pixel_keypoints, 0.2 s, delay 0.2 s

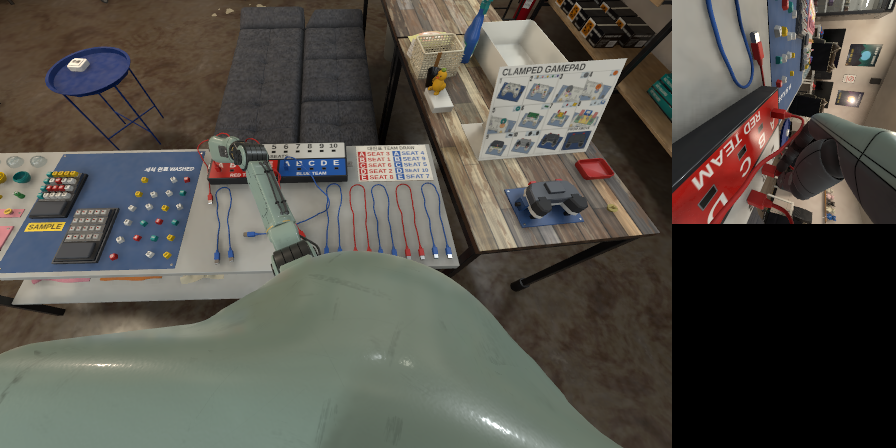R -359 -270 951, -3 -47 88, -100 3 -2, 0, tips 12 47 148, 22 66 149, 8 53 79, -13 50 71. Base. Camera 786, 0 -47 -88

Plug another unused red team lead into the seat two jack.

R386398505403385505394386506t508491500i499508501m500498505r500499506 B500500500
